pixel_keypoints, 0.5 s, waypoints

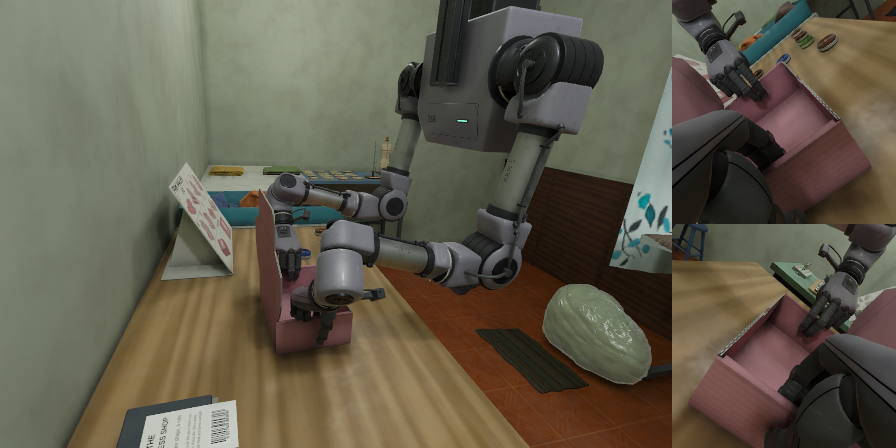R -117 139 935, -2 98 18, 34 18 -93, 8, tips 13 30 125, 21 53 123, 5 53 122, -12 43 56, -28 41 51. L -39 219 719, -12 91 40, 34 41 -85, 33, tips 15 -25 123, 23 -73 125, 5 -73 125, -12 -41 61, -27 -39 54. Base. Camera 1256, 6 -95 -31

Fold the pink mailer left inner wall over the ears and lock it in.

R456482496455545508459553485t501491500i501517502m500516503r500498507l501497505 L492546464496648445480605492t500522501i502482500m500483500r500501508l500501505 B500500500
